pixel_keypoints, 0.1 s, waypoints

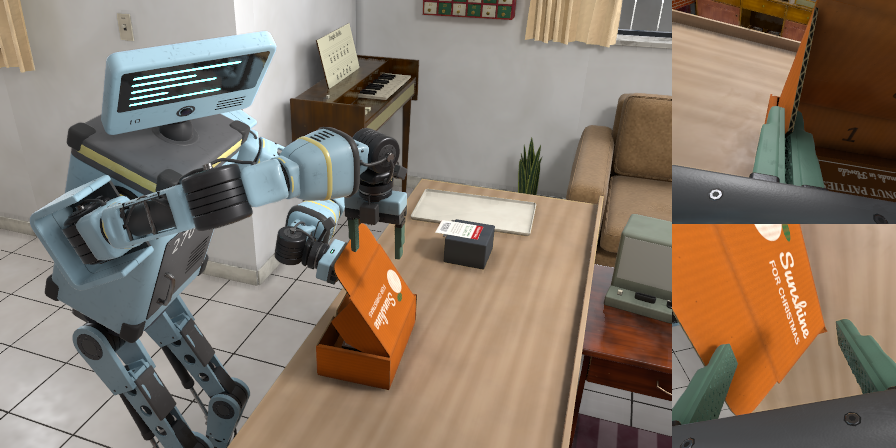R 80 48 1317, 5 87 48, 92 15 -36, 80. L 87 116 1520, 93 32 -20, -33 46 -82, 2. Base. Camera 935, -2 -88 -47

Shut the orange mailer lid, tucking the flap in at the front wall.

R534464533511538527557550532 L488549500535580499539571502 B500500500
